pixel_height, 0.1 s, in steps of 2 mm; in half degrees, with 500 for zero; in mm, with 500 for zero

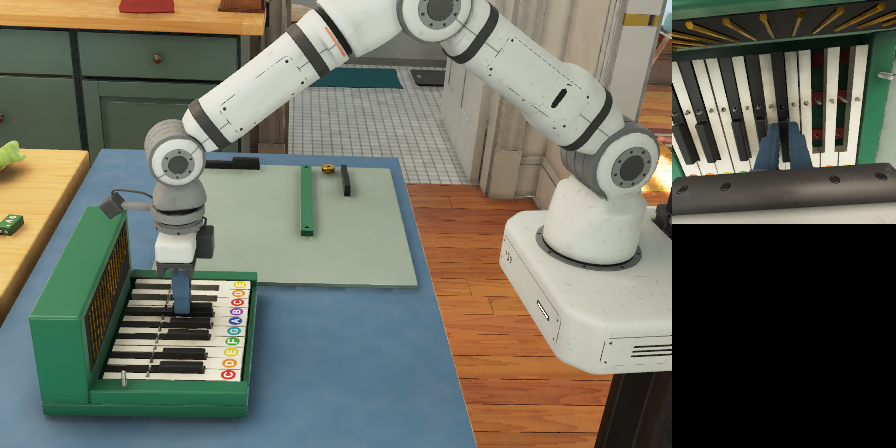R -183 627 933, 1 100 0, -4 0 100, 10. Camera 1571, 2 47 88, 100 -5 0

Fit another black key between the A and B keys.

R182303469500500500490
